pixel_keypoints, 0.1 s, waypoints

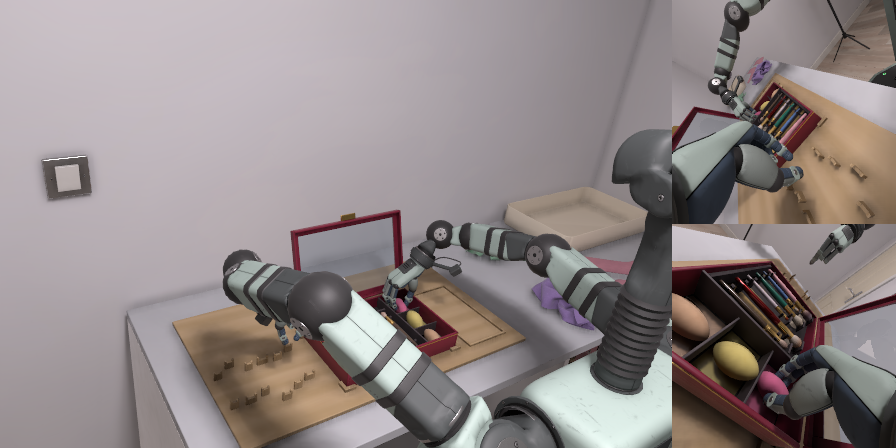R 159 199 1393, -7 89 45, -91 12 -39, 18, tips 13 23 105, 17 54 106, 3 54 105, -11 48 102. L -89 225 1110, -8 89 45, -85 18 -50, 4, tips 13 -27 105, 13 -51 105, 6 -36 62, -8 -34 55. Base. Camera 1670, 8 -89 -45

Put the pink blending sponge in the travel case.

R568556500568616499557620501t500501500i500500500m500501500r500504500 L457592500447671499461665501t500500500i500500500m500500500r500500499 B500500500
